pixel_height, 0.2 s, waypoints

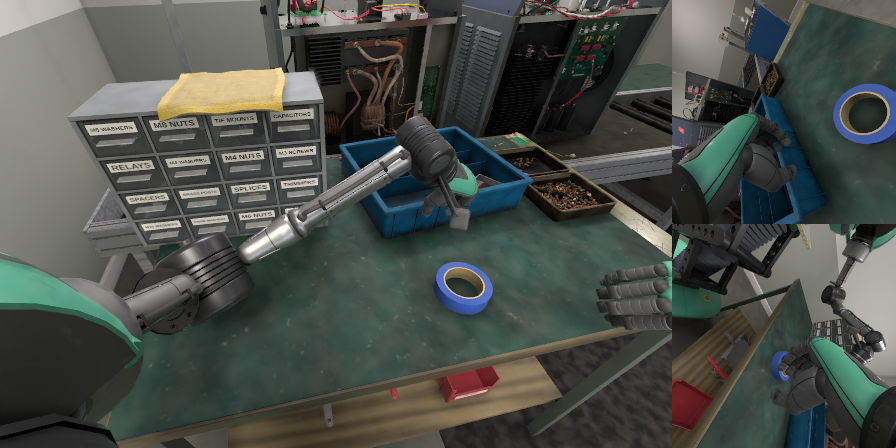R 401 385 245, -11 85 51, -98 -1 -20, 29, tips 15 25 124, 21 68 125, 4 69 125, -12 69 121, -27 71 109. L 193 382 469, -12 91 39, -95 0 -30, 30, tips 14 -24 124, 22 -69 126, 3 -68 125, -13 -68 121, -28 -69 110. Camera 512, -1 66 75, 100 1 0

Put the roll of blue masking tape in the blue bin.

R626310127500500500501t500499499i500500500m500500500r500500500l500500500 L443229116500500500504t501502500i500498500m500497500r500496500l501495499
